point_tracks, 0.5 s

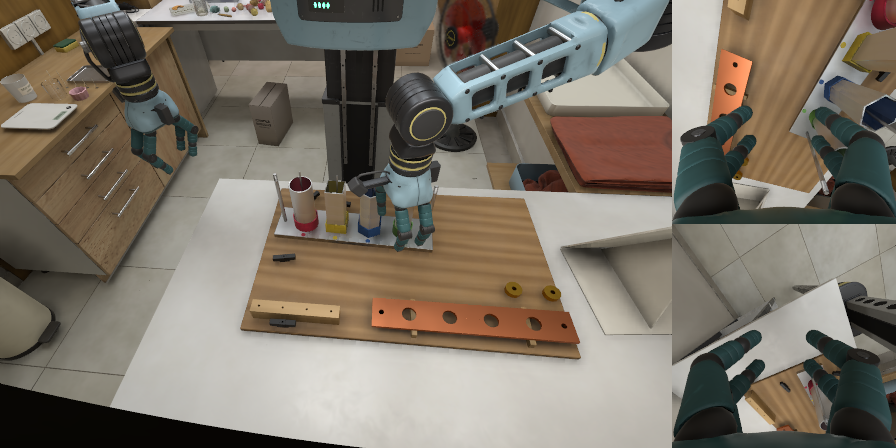R -326 -137 677, 4 64 77, 55 -66 52, 45, tips 19 -31 131, 19 31 131, -19 30 131, -19 -30 131. L 111 0 586, 5 64 77, -27 -73 63, 65, tips 18 40 131, 19 -41 131, -19 -40 131, -19 40 131. Base. Camera 608, -4 -65 -76
0: (144.7, 100.0, 0.585)
1: (159.7, 164.1, 0.660)
2: (185.5, 146.2, 0.694)
3: (0.019, -0.031, 0.131)
4: (0.019, 0.031, 0.131)
5: (-0.019, 0.030, 0.131)
6: (-0.019, -0.030, 0.131)
10: (407.2, 170.3, 0.494)
11: (390.0, 205.7, 0.613)
12: (408.9, 241.4, 0.559)
13: (0.018, 0.040, 0.131)
14: (0.019, -0.041, 0.131)
15: (-0.019, -0.040, 0.131)
16: (-0.019, 0.040, 0.131)
base: (0.000, 0.000, 0.000)

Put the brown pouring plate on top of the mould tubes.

0: (144.8, 100.1, 0.585)
1: (159.9, 164.1, 0.660)
2: (185.6, 146.2, 0.694)
4: (0.019, 0.030, 0.131)
5: (-0.019, 0.031, 0.131)
6: (-0.019, -0.031, 0.131)
10: (472.0, 241.0, 0.484)
11: (447.8, 262.2, 0.603)
12: (459.3, 306.2, 0.549)
13: (0.018, 0.041, 0.131)
15: (-0.019, -0.041, 0.131)
